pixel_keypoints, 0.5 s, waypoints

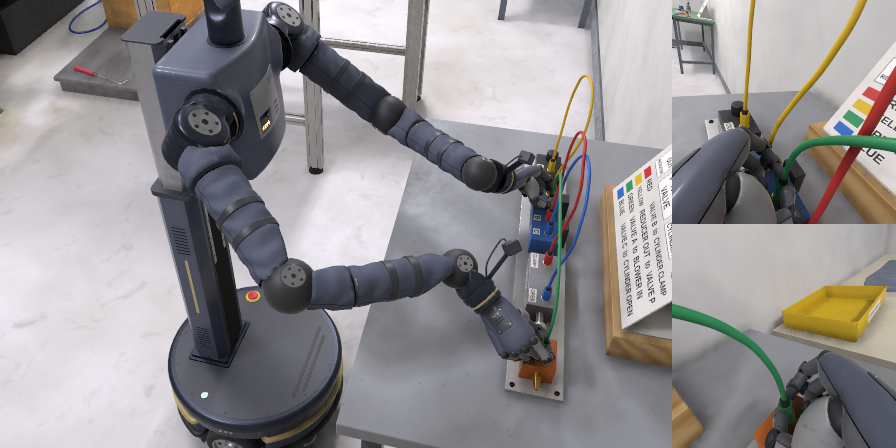R 387 227 1208, 74 48 47, 11 60 -79, 2, tips 21 35 105, 18 59 108, 7 45 62, -11 43 56, -22 42 50. L 492 -50 1502, 70 67 24, -43 66 -62, 2, tips 21 -35 106, 18 -59 108, 6 -45 63, -10 -43 56, -22 -42 50. Base. Camera 1057, -1 -74 -68

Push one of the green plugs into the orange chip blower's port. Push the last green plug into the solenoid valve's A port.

R670651509707687509709698513t500516491i504483489m500500499r500500500l501499500 L683419506713478510714472508t500482490i504518488m500500500r499501500l500500500 B500500500
